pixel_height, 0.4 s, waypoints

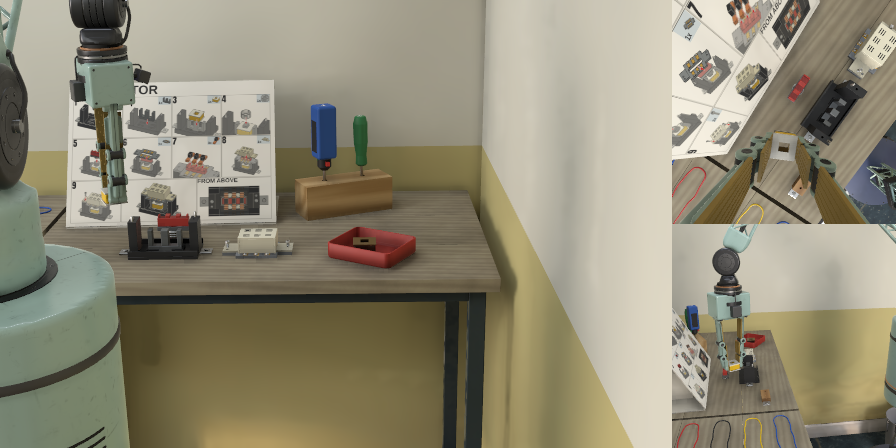R -427 524 1846, 0 100 0, 43 1 -90, 39. Base. Camera 637, -1 31 95, 100 2 0

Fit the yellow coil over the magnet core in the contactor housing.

R148193114499553499488 B500500500
